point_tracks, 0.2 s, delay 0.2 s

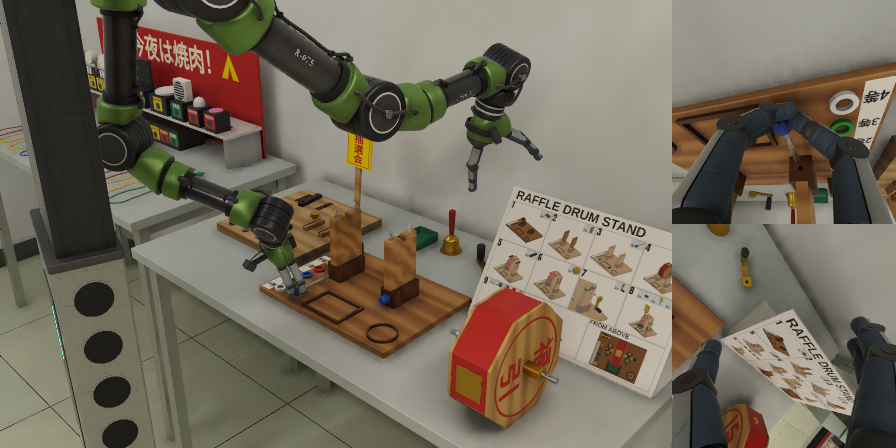R 353 -117 1594, 41 67 62, 88 -48 -6, 126, tips 0 -75 146, 12 74 147, -12 74 147. L -94 149 1712, 29 82 49, -41 -36 84, 1, tips 0 12 144, 12 4 142, -12 -17 146. Base. Camera 905, -3 -90 -43
0: (486.3, 124.7, 1.519)
1: (471.6, 184.1, 1.598)
2: (533.3, 150.8, 1.589)
3: (0.000, -0.075, 0.146)
4: (0.012, 0.074, 0.147)
5: (-0.012, 0.074, 0.147)
10: (275.8, 245.9, 1.653)
11: (291.6, 286.7, 1.721)
12: (295.0, 290.7, 1.703)
13: (0.000, 0.012, 0.144)
14: (0.012, 0.004, 0.142)
15: (-0.012, -0.017, 0.146)
base: (0.000, 0.000, 0.000)

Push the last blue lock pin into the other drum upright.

0: (486.5, 124.8, 1.519)
1: (471.9, 184.2, 1.598)
2: (533.5, 150.8, 1.589)
10: (276.7, 245.5, 1.656)
11: (293.0, 286.3, 1.723)
12: (296.1, 290.1, 1.706)
13: (0.000, 0.005, 0.141)
14: (0.012, 0.003, 0.142)
15: (-0.012, 0.000, 0.139)
